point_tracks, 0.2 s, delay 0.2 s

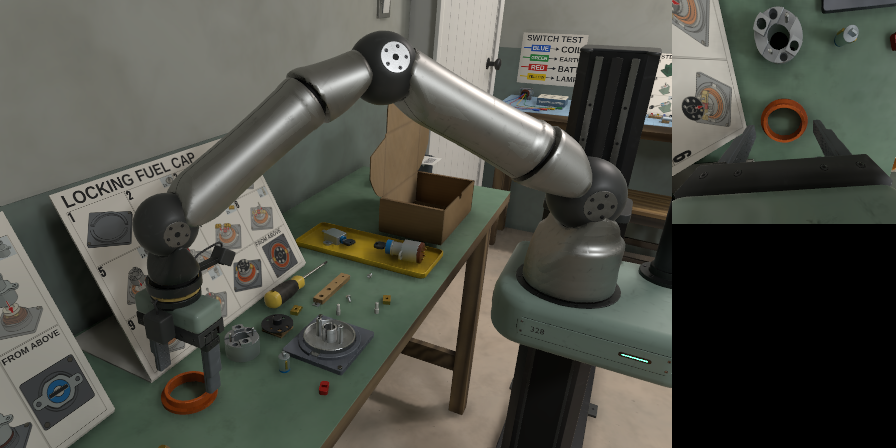R -207 205 734, 0 91 41, 87 20 -45, 82. Base. Camera 1327, 1 -91 -40
0: (175.7, 296.0, 0.685)
1: (159.6, 358.4, 0.756)
2: (214.4, 382.3, 0.711)
base: (0.000, 0.000, 0.000)

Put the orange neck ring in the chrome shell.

0: (176.3, 298.1, 0.686)
1: (159.8, 360.2, 0.757)
2: (214.6, 384.3, 0.712)
